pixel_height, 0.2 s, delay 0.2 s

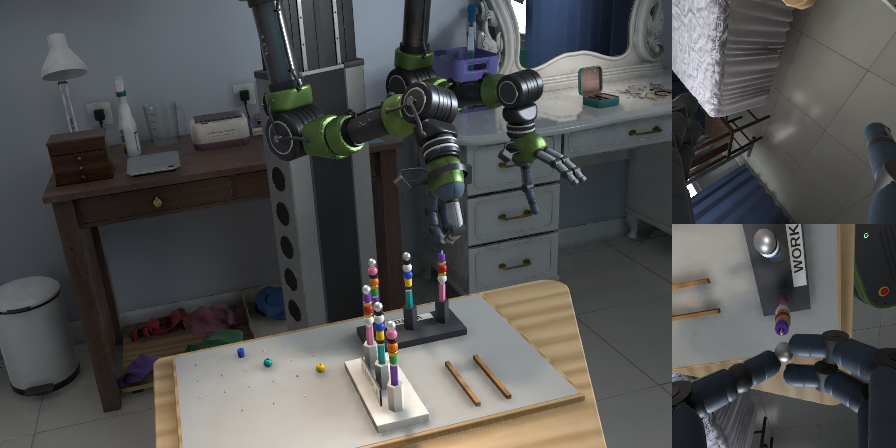R 150 492 1121, 1 100 0, -18 0 98, 3, tips 0 -11 129, 12 12 131, -12 6 129. L 421 534 1430, 38 76 -53, -40 65 64, 126, tips 0 75 145, 12 -74 147, -12 -74 147. Base. Camera 670, -3 37 93, 100 9 0

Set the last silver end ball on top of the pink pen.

R444246169500500500497t500503499i500497498m500500500 L553193136500500500500 B500500500
